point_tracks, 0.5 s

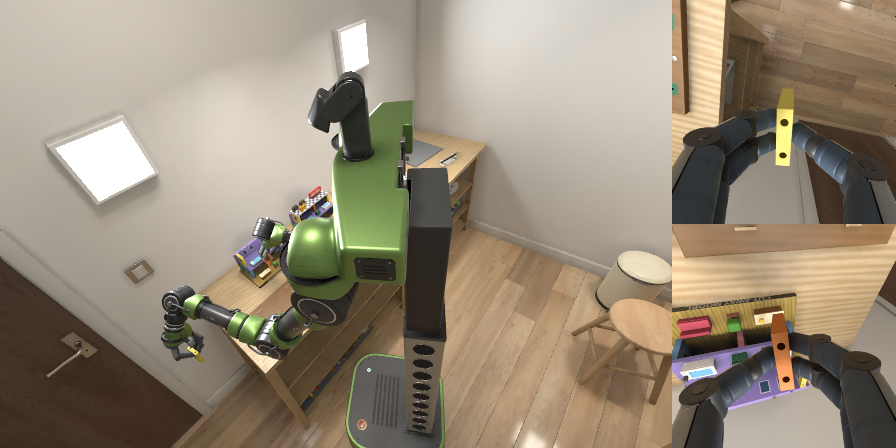R -303 142 1385, -31 67 67, -61 41 -68, 6, tips 0 -13 144, 12 10 146, -12 11 146. L -501 447 1086, 16 74 65, -56 61 -56, 6, tips 0 12 144, 12 -11 146, -12 -10 146. Base. Camera 2005, -16 -74 -65
0: (272.0, 237.5, 1.304)
1: (269.6, 253.2, 1.394)
2: (265.2, 256.0, 1.376)
3: (0.000, -0.013, 0.144)
4: (0.012, 0.010, 0.146)
5: (-0.012, 0.011, 0.146)
10: (175.6, 332.9, 1.007)
11: (189.4, 353.3, 1.078)
12: (195.5, 347.1, 1.093)
13: (0.000, 0.012, 0.144)
14: (0.012, -0.011, 0.146)
15: (-0.012, -0.010, 0.146)
base: (0.000, 0.000, 0.000)

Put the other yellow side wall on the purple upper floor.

0: (266.3, 230.0, 1.336)
1: (265.0, 246.8, 1.423)
2: (261.6, 248.7, 1.410)
3: (0.000, 0.006, 0.136)
4: (0.012, -0.010, 0.136)
5: (-0.012, -0.006, 0.137)
10: (175.8, 332.6, 1.007)
11: (190.3, 352.4, 1.080)
12: (195.0, 347.6, 1.091)
13: (0.000, -0.007, 0.135)
14: (0.012, 0.007, 0.138)
15: (-0.012, 0.010, 0.136)
